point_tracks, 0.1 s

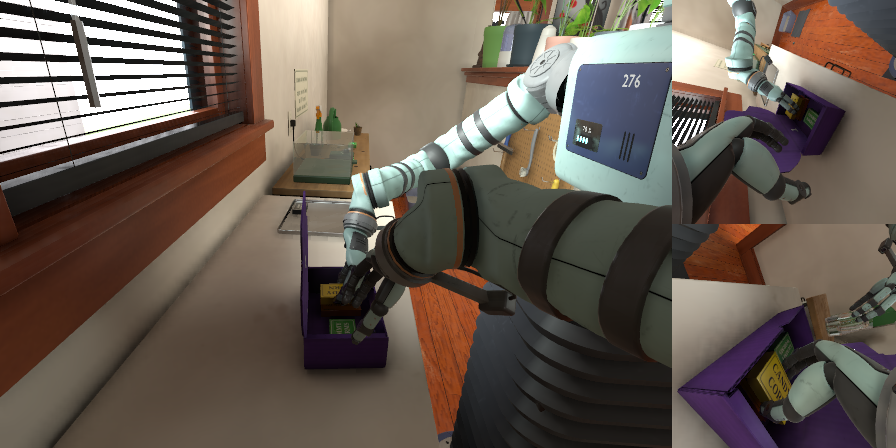R 10 126 671, -42 84 34, 5 39 -92, 40, tips 13 12 104, 18 64 105, 3 65 105. L 25 108 426, -45 83 33, 4 39 -92, 54, tips 12 -6 104, 18 -73 105, 3 -72 105. Base. Camera 424, 2 -92 -40
0: (369.4, 237.1, 0.631)
1: (339.1, 281.5, 0.699)
2: (341.3, 299.7, 0.643)
3: (0.013, 0.012, 0.104)
4: (0.018, 0.064, 0.105)
5: (0.003, 0.065, 0.105)
10: (407.7, 231.1, 0.386)
11: (358.8, 335.1, 0.392)
12: (353.2, 296.1, 0.460)
13: (0.012, -0.006, 0.104)
14: (0.018, -0.073, 0.105)
15: (0.003, -0.072, 0.105)
base: (0.000, 0.000, 0.000)

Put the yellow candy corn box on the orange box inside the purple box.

0: (369.3, 240.9, 0.634)
1: (339.4, 286.7, 0.695)
2: (341.0, 300.7, 0.653)
3: (0.013, 0.015, 0.105)
4: (0.018, 0.062, 0.105)
5: (0.003, 0.064, 0.105)
10: (407.8, 231.1, 0.386)
11: (358.8, 335.3, 0.392)
12: (353.2, 296.1, 0.460)
13: (0.012, -0.005, 0.104)
15: (0.004, -0.073, 0.105)
